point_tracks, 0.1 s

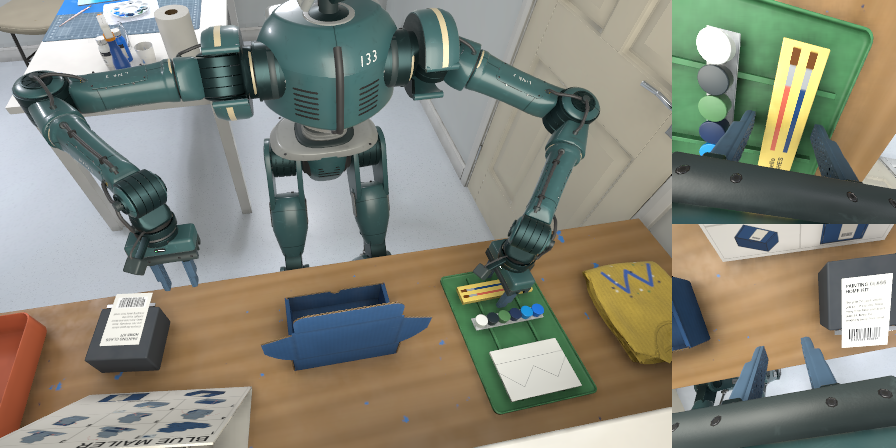R -297 109 759, 4 75 66, -99 14 -10, 40. L 365 148 916, 0 61 79, -19 -78 60, 66. Base. Camera 1576, 0 -62 -79
0: (158.5, 234.1, 0.680)
1: (195.5, 277.9, 0.762)
2: (163.3, 282.7, 0.756)
10: (512.2, 259.3, 0.821)
11: (486.0, 271.5, 0.942)
12: (502.1, 304.0, 0.891)
base: (0.000, 0.000, 0.000)

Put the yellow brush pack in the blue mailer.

10: (512.9, 259.3, 0.820)
11: (490.2, 278.8, 0.929)
12: (498.8, 296.2, 0.902)
